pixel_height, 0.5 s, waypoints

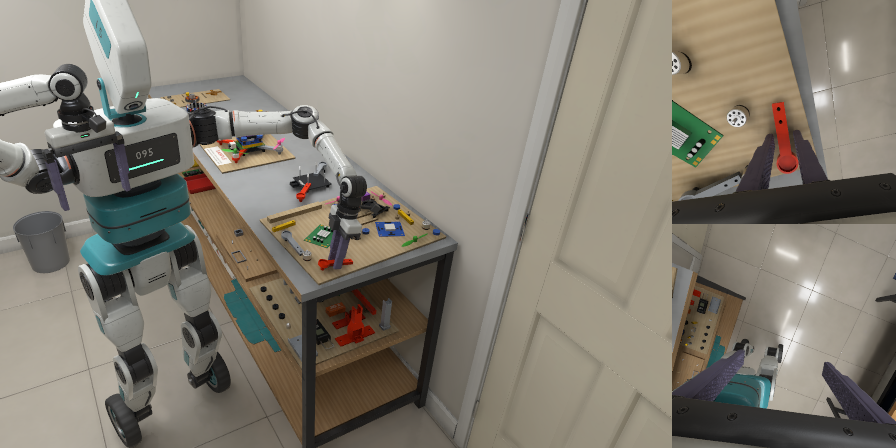R -526 617 1054, 0 100 0, -74 0 -67, 128. L 29 989 1320, -18 98 -8, 39 0 -92, 32. Base. Camera 1020, 2 54 84, 100 -3 0

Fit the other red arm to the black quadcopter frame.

L334260031500499500468 B500500500
